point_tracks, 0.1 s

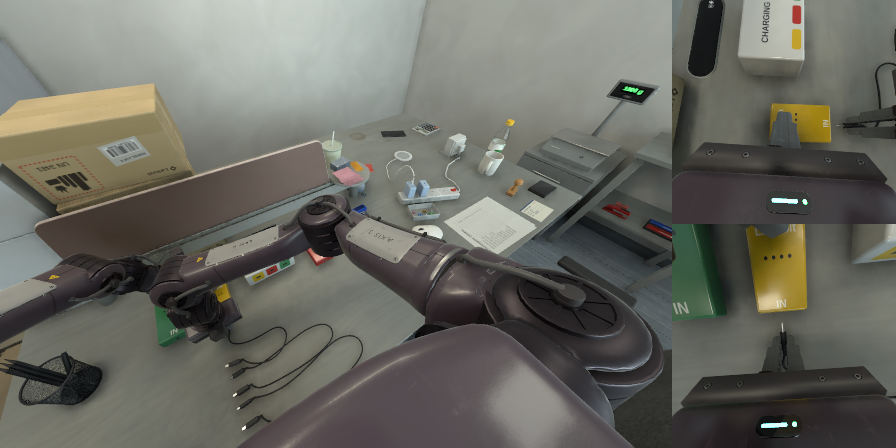R -300 282 614, -10 56 82, 84 -39 37, 8. L -367 185 661, 49 34 80, 50 64 -58, 0. Base. Camera 665, 0 -68 -74
0: (209.7, 316.2, 0.515)
1: (220.2, 328.9, 0.609)
2: (230.5, 323.1, 0.619)
10: (166.0, 279.9, 0.565)
11: (211.2, 288.3, 0.655)
12: (210.0, 282.9, 0.667)
base: (0.000, 0.000, 0.000)

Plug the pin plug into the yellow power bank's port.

0: (209.6, 315.6, 0.516)
1: (221.5, 327.6, 0.611)
2: (229.0, 323.4, 0.618)
10: (166.5, 280.3, 0.567)
11: (211.5, 288.6, 0.658)
12: (210.3, 283.2, 0.669)
